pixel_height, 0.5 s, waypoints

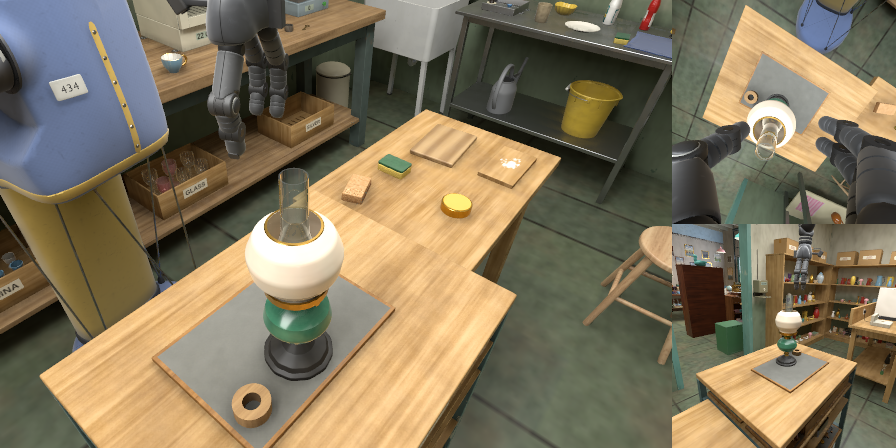R -99 286 540, 1 100 0, 22 0 97, 89, tips 0 -57 176, 15 55 178, -15 55 178. Camera 746, 2 65 76, 100 -4 0

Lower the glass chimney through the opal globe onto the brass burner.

R233107464501500501501t500500500i500500500m500500500
